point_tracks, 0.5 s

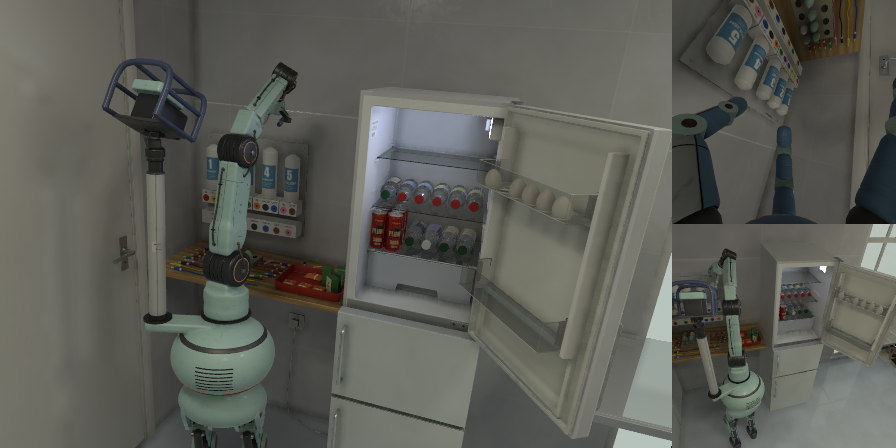R -273 -395 1933, -37 47 80, -91 -3 -41, 101, tips 0 -54 146, 97 56 127, -7 4 147. Base. Camera 925, 7 -95 -31
0: (273.1, 100.6, 1.837)
1: (279.5, 123.0, 1.957)
2: (249.5, 119.5, 1.908)
3: (0.000, -0.054, 0.146)
4: (0.097, 0.056, 0.127)
5: (-0.007, 0.004, 0.147)
base: (0.000, 0.000, 0.000)

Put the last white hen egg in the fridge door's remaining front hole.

0: (269.8, 118.8, 1.954)
1: (274.6, 141.3, 2.069)
2: (246.3, 136.7, 2.016)
4: (0.098, 0.056, 0.126)
